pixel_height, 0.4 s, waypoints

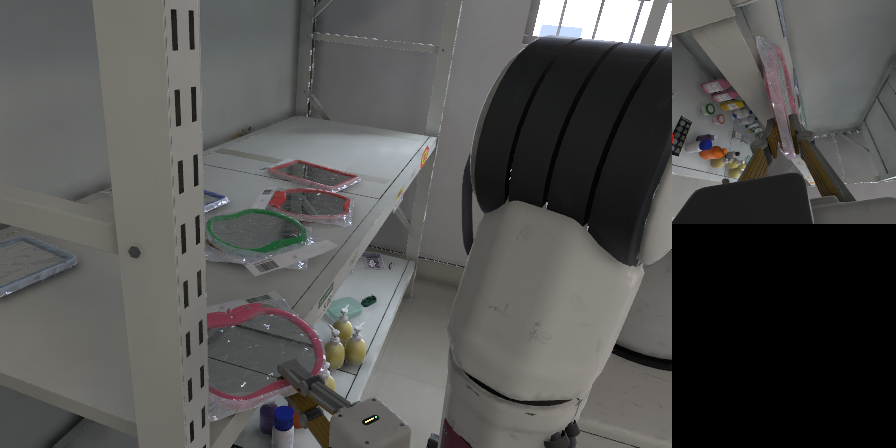R -17 419 469, -57 11 82, -6 -99 9, 17. Camera 430, 3 40 92, 100 -9 0

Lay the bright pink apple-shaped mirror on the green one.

R294330085499500499483
